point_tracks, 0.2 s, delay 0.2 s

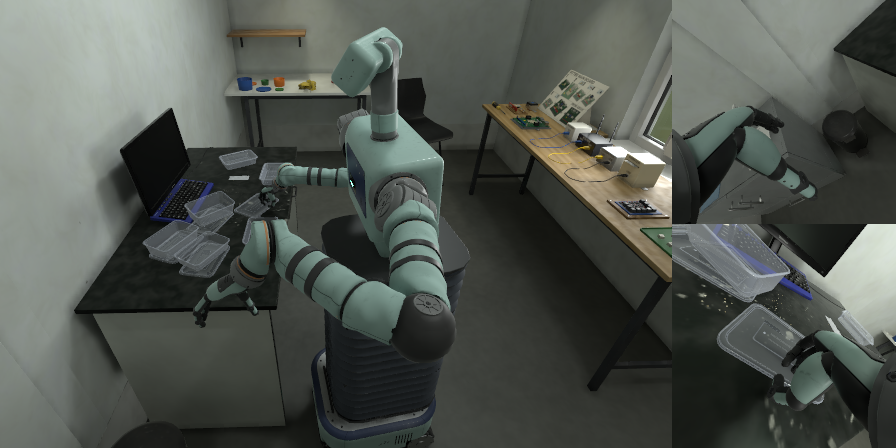R -292 -73 1622, -11 87 48, -80 -36 48, 6, tips 14 26 91, 15 53 91, 5 36 63. L -211 179 751, 0 82 58, 98 -11 16, 81, tips 13 10 103, 18 -89 104, 3 -90 105. Base. Camera 881, 0 -82 -57
0: (266.9, 179.6, 1.565)
1: (268.4, 206.9, 1.616)
2: (263.9, 204.7, 1.628)
3: (0.014, 0.026, 0.091)
4: (0.015, 0.053, 0.091)
5: (0.005, 0.036, 0.063)
10: (216.9, 268.6, 0.682)
11: (253.8, 310.4, 0.759)
12: (201.3, 318.1, 0.743)
13: (0.013, 0.010, 0.103)
14: (0.018, -0.089, 0.104)
15: (0.003, -0.090, 0.105)
base: (0.000, 0.000, 0.000)

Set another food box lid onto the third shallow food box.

0: (267.2, 181.8, 1.570)
1: (268.6, 208.9, 1.621)
2: (264.2, 206.8, 1.633)
3: (0.014, 0.028, 0.091)
4: (0.015, 0.051, 0.092)
10: (217.0, 268.6, 0.681)
11: (253.9, 310.3, 0.759)
12: (201.4, 318.1, 0.743)
15: (0.003, -0.089, 0.105)
